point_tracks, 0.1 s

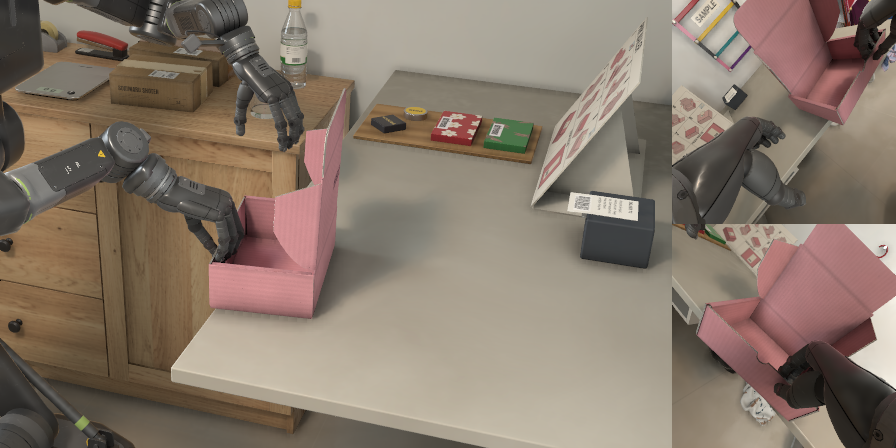R -178 40 1605, 17 87 47, 98 -19 -1, 0, tips 16 42 124, 23 55 126, 5 53 124, -12 49 121, -28 50 109. L -128 -154 1840, -4 89 45, -82 -29 50, 84, tips 15 3 124, 21 -96 126, 4 -96 125, -13 -96 122, -28 -97 106. Base. Camera 1680, 4 -89 -46
0: (200.2, 179.4, 1.549)
1: (212.1, 250.2, 1.605)
2: (224.9, 247.7, 1.605)
3: (0.016, 0.042, 0.124)
4: (0.023, 0.055, 0.126)
5: (0.005, 0.053, 0.124)
6: (-0.012, 0.049, 0.121)
7: (-0.028, 0.050, 0.109)
10: (262.3, 69.5, 1.786)
11: (239.0, 127.6, 1.866)
12: (285.1, 142.4, 1.814)
13: (0.015, 0.003, 0.124)
14: (0.021, -0.096, 0.126)
15: (0.004, -0.096, 0.125)
16: (-0.013, -0.096, 0.122)
17: (-0.028, -0.097, 0.106)
base: (0.000, 0.000, 0.000)

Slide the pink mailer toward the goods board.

0: (197.5, 180.5, 1.545)
1: (209.6, 251.4, 1.601)
2: (222.4, 249.0, 1.601)
3: (0.018, 0.066, 0.113)
4: (0.020, 0.038, 0.118)
5: (0.005, 0.049, 0.122)
6: (-0.011, 0.046, 0.120)
14: (0.021, -0.095, 0.126)
15: (0.004, -0.095, 0.125)
17: (-0.027, -0.097, 0.106)
